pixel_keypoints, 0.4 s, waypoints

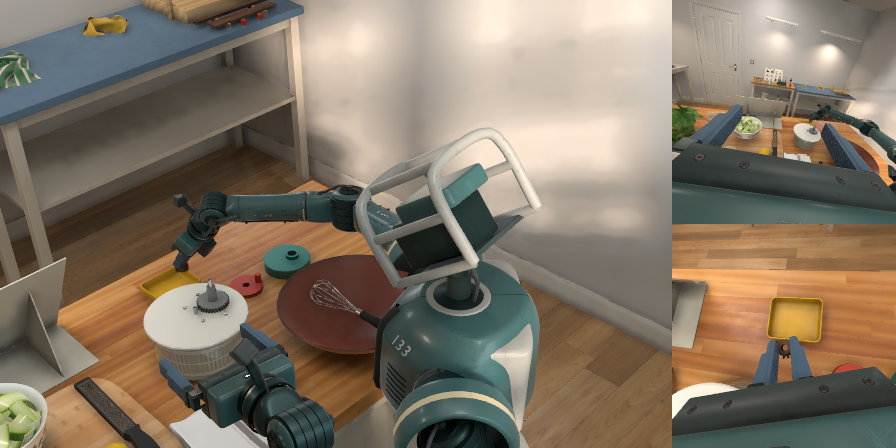R -359 84 2127, -45 56 69, 48 -50 72, 17. L -165 165 1184, -60 -35 72, 80 -32 51, 110. Base. Camera 1345, -5 -84 -55

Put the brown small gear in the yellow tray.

R366525537344569536349563531 L422754500 B500500500
